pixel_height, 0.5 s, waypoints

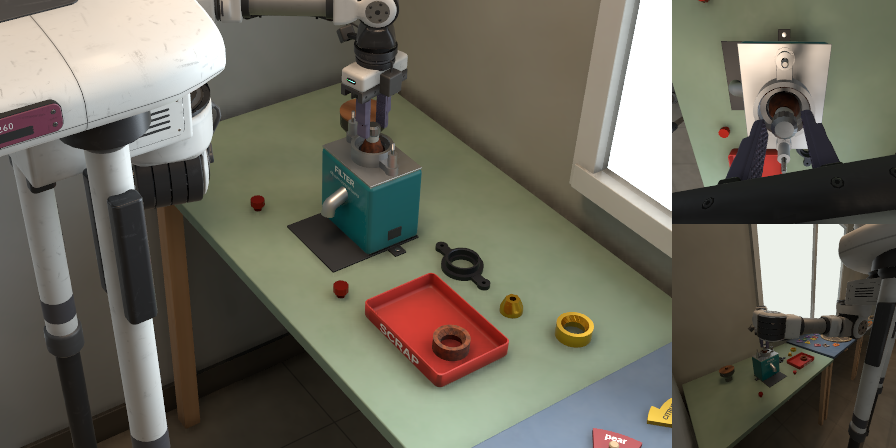R 77 999 1579, 0 100 0, 68 0 73, 36. Base. Camera 1212, 1 61 79, 100 -2 0

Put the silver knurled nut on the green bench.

R372124213500635500500 B500500500
